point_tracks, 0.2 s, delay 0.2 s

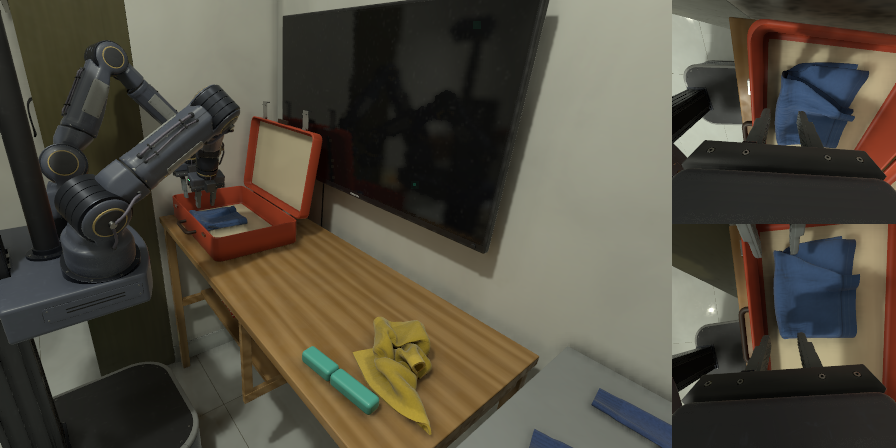R -461 -75 1300, -25 75 60, 79 -20 58, 38. L -542 -115 1395, 0 95 32, 79 -20 58, 38. Base. Camera 581, 6 -92 -39
0: (205.7, 173.4, 1.228)
1: (196.0, 203.3, 1.284)
2: (212.3, 200.5, 1.317)
10: (187.6, 160.9, 1.356)
11: (199.4, 191.5, 1.412)
12: (183.8, 193.8, 1.378)
base: (0.000, 0.000, 0.000)

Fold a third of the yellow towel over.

0: (217.2, 168.5, 1.170)
1: (206.7, 201.5, 1.220)
2: (224.8, 198.5, 1.256)
10: (197.3, 155.5, 1.304)
11: (209.1, 187.5, 1.360)
12: (193.1, 189.7, 1.326)
